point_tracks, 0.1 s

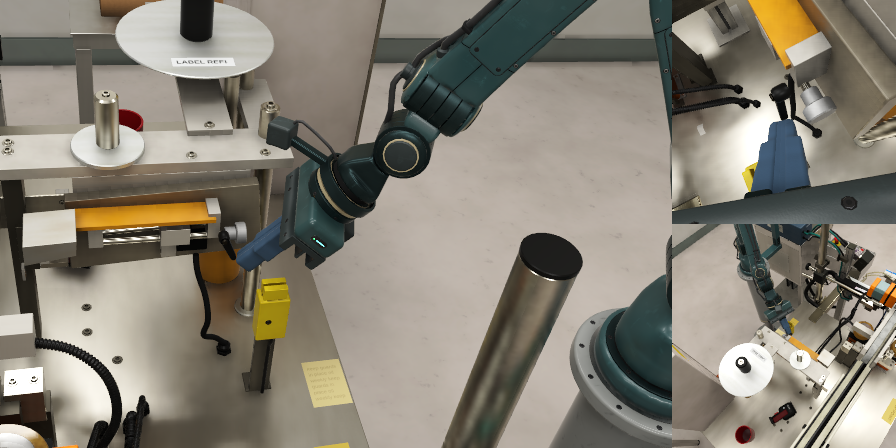R -92 35 899, -72 51 46, 2 -66 75, 0. Camera 829, 14 -75 -65
0: (329.4, 197.1, 0.843)
1: (248.6, 262.0, 0.892)
2: (250.4, 249.3, 0.907)

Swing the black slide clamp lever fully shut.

0: (315.3, 198.6, 0.842)
1: (235.0, 263.6, 0.890)
2: (237.1, 250.8, 0.905)
